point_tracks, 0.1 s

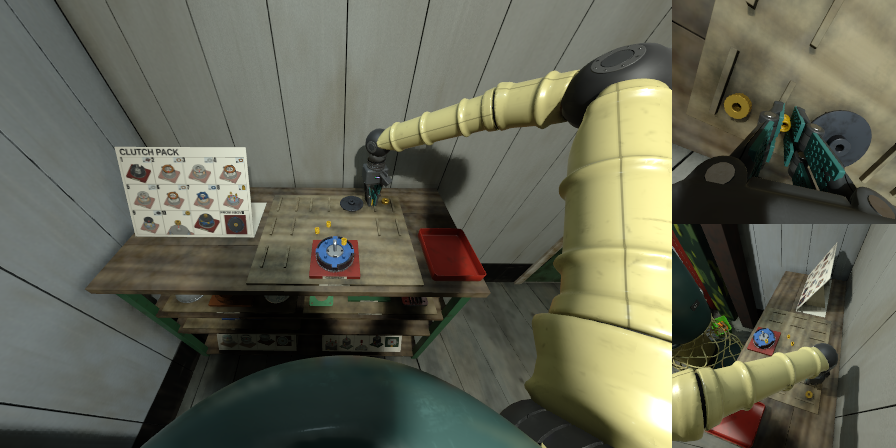R 140 -99 888, 0 71 71, -98 14 -14, 12. Base. Head -5 45. Camera 1395, 0 -71 -71
0: (373.9, 171.5, 0.803)
1: (374.1, 197.4, 0.890)
2: (366.4, 198.4, 0.886)
base: (0.000, 0.000, 0.000)
head: (-0.094, 0.783)

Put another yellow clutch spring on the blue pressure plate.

0: (373.5, 171.4, 0.801)
1: (373.4, 197.4, 0.887)
2: (366.4, 198.3, 0.883)
